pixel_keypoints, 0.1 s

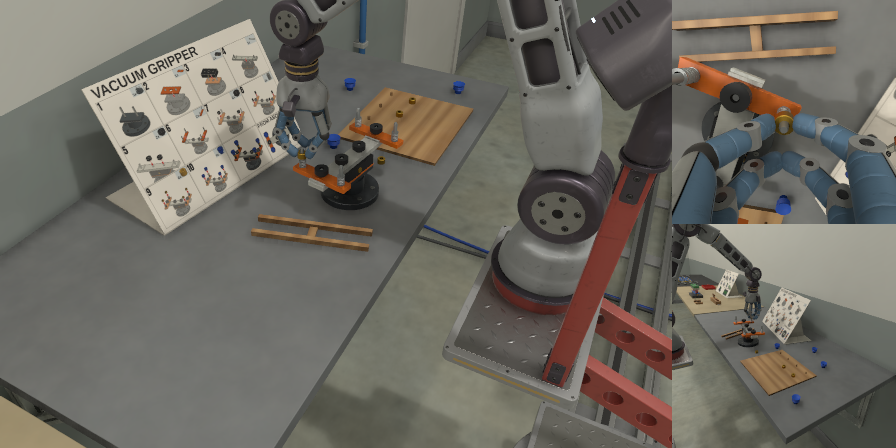R -60 -152 1124, 0 76 65, -97 -15 17, 12, tips 19 -13 146, 18 15 146, -18 4 146, -18 -8 146. Base. Camera 750, 0 -76 -65

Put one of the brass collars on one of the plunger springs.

R466298500473383501463382499i500500500 B500500500
